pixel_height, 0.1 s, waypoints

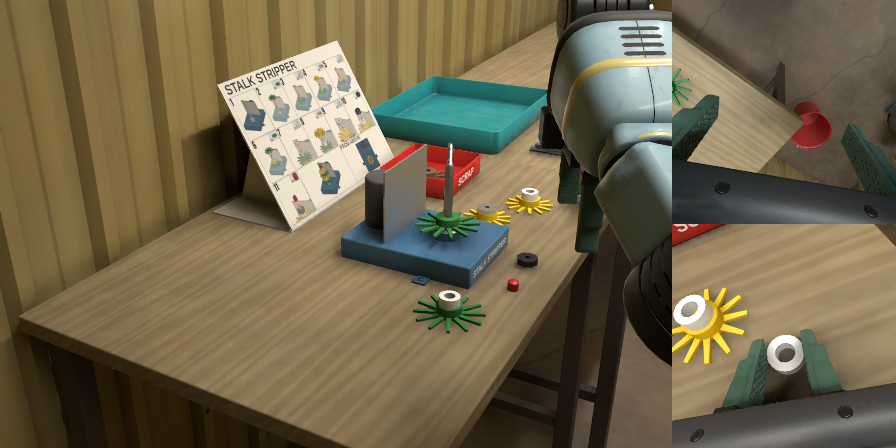R 463 605 1426, -55 64 53, 68 -1 73, 30. L 245 342 740, 0 100 0, -11 0 -99, 110. Base. Camera 629, -1 42 91, 100 2 0

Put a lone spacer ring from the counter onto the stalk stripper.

R572181043500500500470 L576214287 B501500500
